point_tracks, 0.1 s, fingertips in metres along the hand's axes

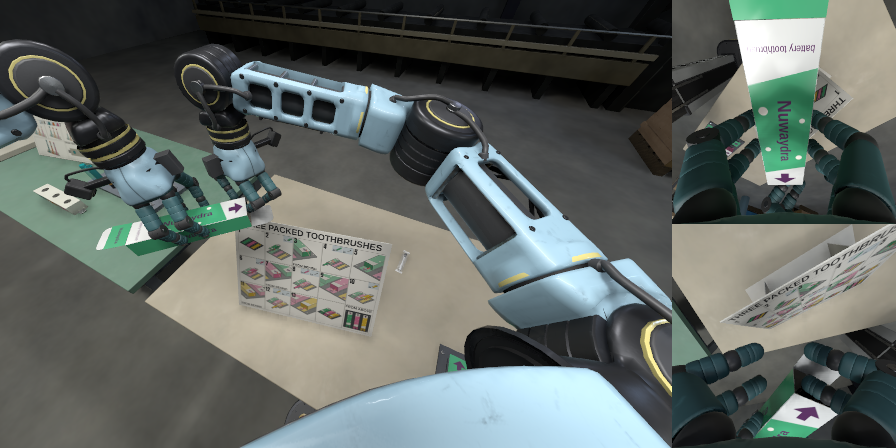R -172 -41 456, -4 69 72, 77 49 -42, 34, tips 19 -25 109, 19 25 109, -19 25 109, -19 -25 109. L -250 -5 392, 18 62 76, -31 -70 64, 46, tips 19 30 130, 19 -32 131, -19 -31 131, -19 31 131. Base. Head -20 50. Camera 1565, 0 -64 -77
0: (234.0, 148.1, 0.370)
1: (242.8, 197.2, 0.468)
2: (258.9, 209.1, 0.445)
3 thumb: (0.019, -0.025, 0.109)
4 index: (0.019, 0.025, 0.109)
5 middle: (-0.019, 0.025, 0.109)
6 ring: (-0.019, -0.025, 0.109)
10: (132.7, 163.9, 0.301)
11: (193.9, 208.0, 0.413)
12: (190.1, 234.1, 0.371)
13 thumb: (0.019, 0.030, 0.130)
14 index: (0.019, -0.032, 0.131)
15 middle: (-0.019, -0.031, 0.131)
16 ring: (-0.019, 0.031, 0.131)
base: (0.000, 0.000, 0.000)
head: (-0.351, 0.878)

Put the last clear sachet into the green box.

0: (233.5, 148.2, 0.368)
1: (242.4, 197.4, 0.466)
2: (258.6, 209.3, 0.444)
3 thumb: (0.019, -0.026, 0.109)
4 index: (0.019, 0.026, 0.109)
5 middle: (-0.019, 0.026, 0.109)
6 ring: (-0.019, -0.026, 0.109)
10: (131.4, 164.1, 0.299)
11: (192.8, 210.9, 0.407)
12: (189.8, 231.4, 0.374)
13 thumb: (0.019, 0.021, 0.129)
14 index: (0.019, -0.017, 0.128)
15 middle: (-0.019, -0.016, 0.128)
16 ring: (-0.019, 0.018, 0.128)
head: (-0.349, 0.877)
